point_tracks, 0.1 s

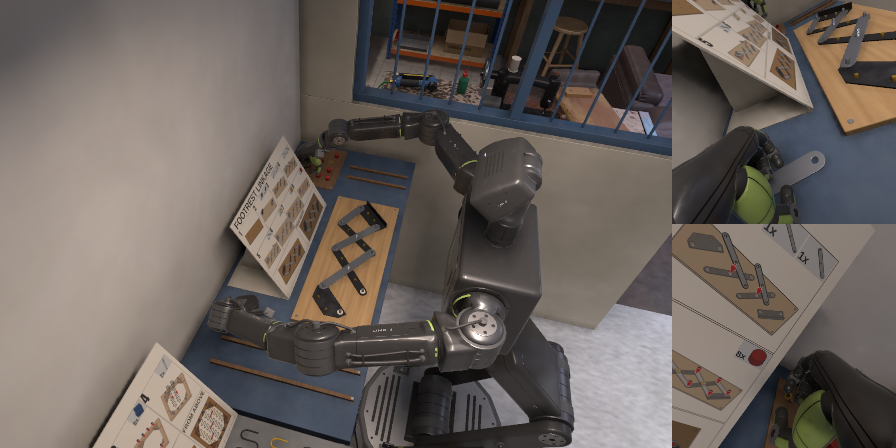R -100 -179 1656, -4 70 71, -91 -32 26, 9, tips 17 30 106, 18 64 108, 7 43 74, -10 40 66, -21 39 60. L -223 278 1332, 13 70 70, 0 71 -70, 12, tips 17 -28 107, 18 -66 108, 6 -44 74, -10 -40 66, -22 -39 59. Base. Camera 1950, 4 -70 -71
0: (306.1, 143.6, 1.570)
1: (309.9, 172.9, 1.652)
2: (302.6, 170.5, 1.660)
3: (0.017, 0.030, 0.106)
4: (0.018, 0.064, 0.108)
5: (0.007, 0.043, 0.074)
6: (-0.010, 0.040, 0.066)
7: (-0.021, 0.039, 0.060)
10: (243.8, 297.2, 1.247)
11: (254.7, 327.3, 1.320)
12: (256.0, 317.5, 1.343)
13: (0.017, -0.028, 0.107)
14: (0.018, -0.066, 0.108)
15: (0.006, -0.044, 0.074)
16: (-0.010, -0.040, 0.066)
17: (-0.022, -0.039, 0.059)
base: (0.000, 0.000, 0.000)

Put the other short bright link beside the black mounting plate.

0: (306.1, 143.6, 1.570)
1: (309.9, 172.9, 1.653)
2: (302.6, 170.5, 1.660)
3: (0.017, 0.030, 0.107)
6: (-0.010, 0.040, 0.065)
10: (243.8, 297.3, 1.247)
11: (254.7, 327.0, 1.321)
12: (256.0, 317.9, 1.342)
13: (0.018, -0.028, 0.107)
14: (0.018, -0.063, 0.108)
17: (-0.021, -0.039, 0.060)
